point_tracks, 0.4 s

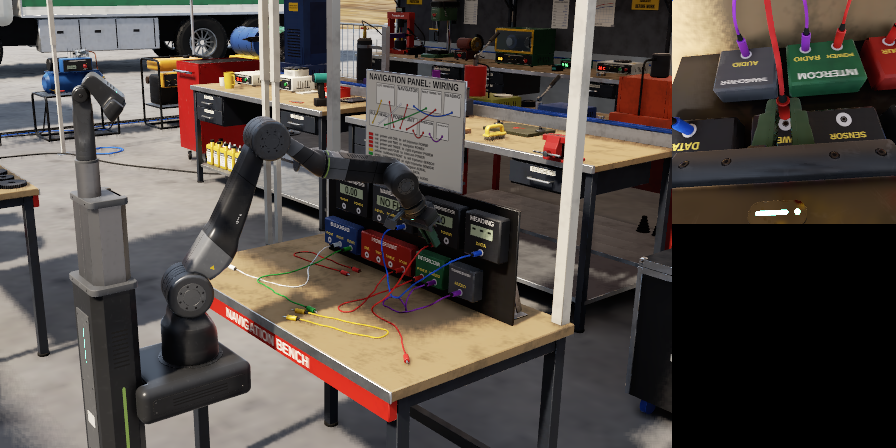R 268 47 2272, 44 71 55, -60 -22 77, 12. Base. Camera 878, 0 -96 -28
0: (415.2, 208.7, 2.207)
1: (435.9, 241.5, 2.260)
2: (428.0, 238.8, 2.285)
base: (0.000, 0.000, 0.000)

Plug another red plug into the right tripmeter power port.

0: (416.5, 208.9, 2.210)
1: (435.8, 241.1, 2.267)
2: (430.8, 239.4, 2.283)
